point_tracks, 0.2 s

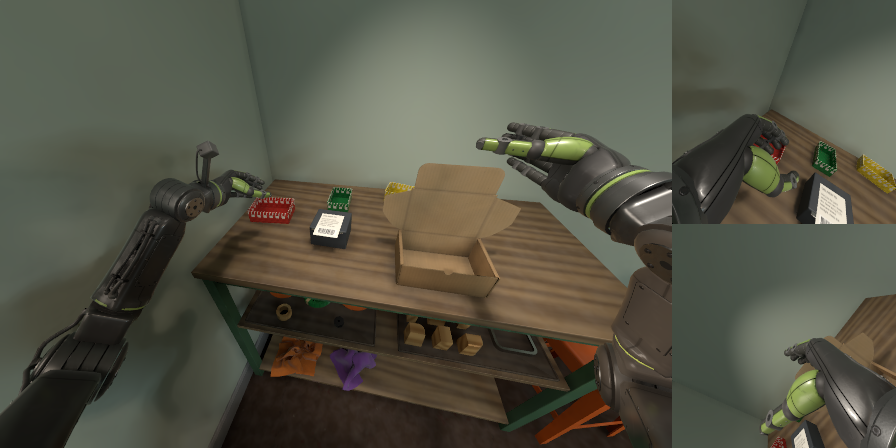R 244 -127 330, -66 -48 58, 75 -37 55, 96, tips 15 -12 123, 21 106 124, 4 106 125, -13 107 122, -28 104 102. L -198 -95 605, 70 11 70, 54 57 -62, 43, tips 15 -19 124, 21 -76 125, 4 -78 125, -12 -75 122, -28 -77 109. Base. Head 0 37. Camera 513, 0 -80 -61
0: (612.7, 163.4, 0.260)
1: (485.6, 143.3, 0.298)
2: (513.0, 130.8, 0.361)
3: (0.015, -0.012, 0.123)
4: (0.021, 0.106, 0.124)
5: (0.004, 0.106, 0.125)
6: (-0.013, 0.107, 0.122)
7: (-0.028, 0.104, 0.102)
10: (213.5, 176.6, 0.520)
11: (265.7, 193.5, 0.585)
12: (257.9, 182.4, 0.624)
13: (0.015, -0.019, 0.124)
14: (0.021, -0.076, 0.125)
15: (0.004, -0.078, 0.125)
16: (-0.012, -0.075, 0.122)
17: (-0.028, -0.077, 0.109)
base: (0.000, 0.000, 0.000)
head: (-0.001, 0.650)

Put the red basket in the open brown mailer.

0: (612.9, 163.4, 0.260)
1: (485.8, 143.3, 0.297)
2: (513.2, 130.7, 0.361)
10: (217.4, 169.7, 0.538)
11: (264.9, 191.9, 0.608)
12: (259.4, 180.3, 0.643)
13: (0.015, -0.021, 0.124)
14: (0.021, -0.073, 0.126)
15: (0.004, -0.074, 0.125)
16: (-0.012, -0.074, 0.122)
17: (-0.027, -0.076, 0.109)
